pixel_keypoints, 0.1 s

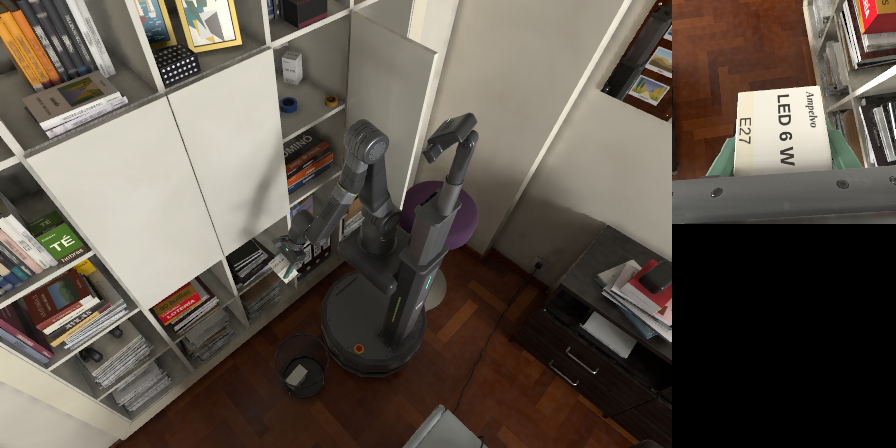R -202 166 1506, -43 76 49, -64 -64 43, 59. Camera 2237, 2 -61 -79

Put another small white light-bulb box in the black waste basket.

R458548520452592520441574516
